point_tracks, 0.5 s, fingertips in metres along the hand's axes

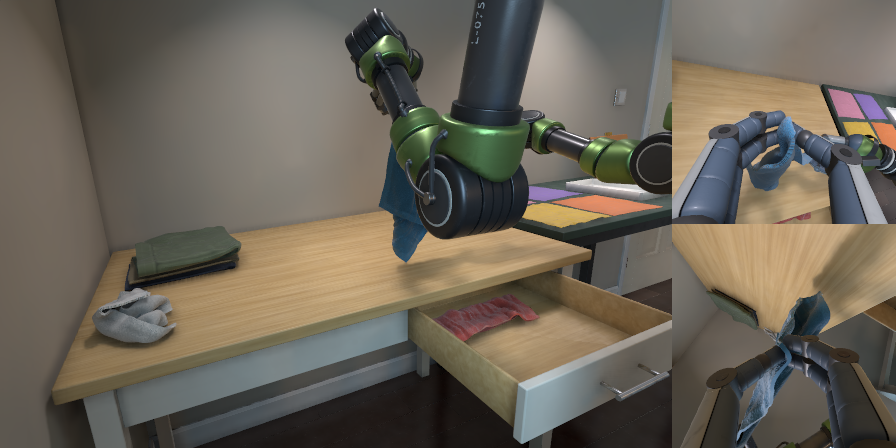R 264 -130 957, -75 66 -3, 58 63 -52, 0, tips 0 -7 142, 12 7 144, -12 8 144. L 127 -273 862, -1 28 96, 93 -34 11, 0, tips 0 6 141, 12 -7 144, -12 -6 144. Base. Camera 1184, -5 -96 -26
0: (473.7, 141.0, 0.960)
1: (436.0, 169.7, 0.963)
2: (441.7, 174.1, 0.952)
3 thumb: (0.000, -0.007, 0.142)
4 index: (0.012, 0.007, 0.144)
5 middle: (-0.012, 0.008, 0.144)
10: (399.7, 68.6, 0.747)
11: (394.3, 102.7, 0.863)
12: (386.3, 105.4, 0.860)
13 thumb: (0.000, 0.006, 0.141)
14 index: (0.012, -0.007, 0.144)
15 middle: (-0.012, -0.006, 0.144)
base: (0.000, 0.000, 0.000)

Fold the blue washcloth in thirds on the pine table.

0: (479.0, 125.8, 0.971)
1: (442.6, 158.5, 0.998)
2: (448.2, 163.2, 0.991)
3 thumb: (0.000, 0.011, 0.132)
4 index: (0.012, -0.007, 0.137)
5 middle: (-0.012, -0.007, 0.137)
10: (388.4, 81.7, 0.784)
11: (388.2, 114.4, 0.898)
12: (381.2, 118.3, 0.896)
13 thumb: (0.000, -0.011, 0.131)
14 index: (0.012, 0.007, 0.137)
15 middle: (-0.012, 0.007, 0.137)
